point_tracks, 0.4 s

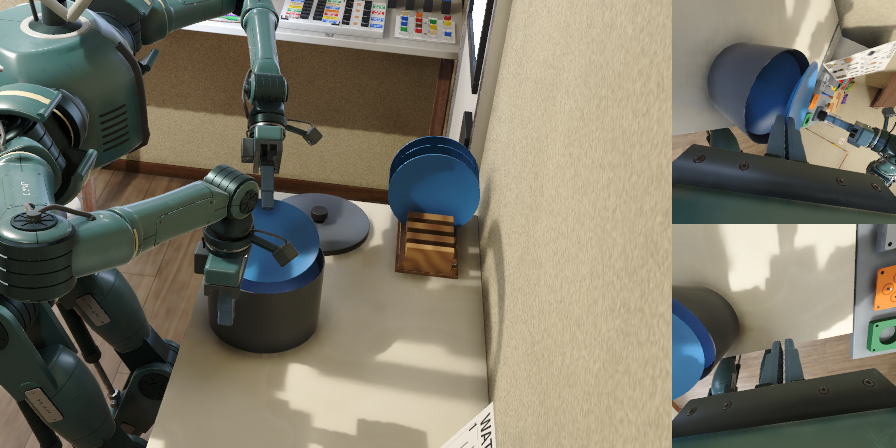R -159 130 1389, -9 82 56, -8 55 -83, 5. L -117 -35 1635, 2 96 -29, 11 -29 -95, 2. Base. Camera 1081, 8 -82 -56
0: (227.6, 245.4, 1.322)
1: (226.9, 307.3, 1.399)
2: (223.9, 318.1, 1.378)
10: (266.4, 136.6, 1.669)
11: (266.7, 200.3, 1.624)
12: (266.1, 204.2, 1.645)
base: (0.000, 0.000, 0.000)

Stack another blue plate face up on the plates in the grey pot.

0: (227.4, 245.4, 1.322)
1: (226.9, 306.8, 1.400)
2: (223.6, 318.7, 1.378)
10: (266.9, 141.1, 1.676)
11: (267.1, 204.4, 1.630)
12: (266.6, 208.1, 1.649)
